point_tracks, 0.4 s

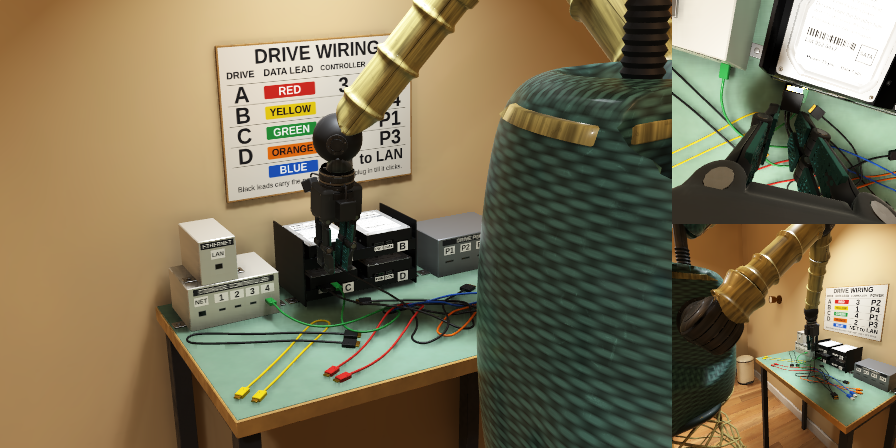R -2 63 1484, -2 92 39, 90 -15 41, 23. Base. Camera 619, -3 -95 -30
0: (335.3, 196.7, 1.437)
1: (323.4, 259.4, 1.475)
2: (344.3, 255.5, 1.492)
base: (0.000, 0.000, 0.000)

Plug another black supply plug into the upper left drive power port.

0: (333.9, 195.9, 1.442)
1: (324.4, 258.0, 1.482)
2: (340.7, 254.9, 1.496)
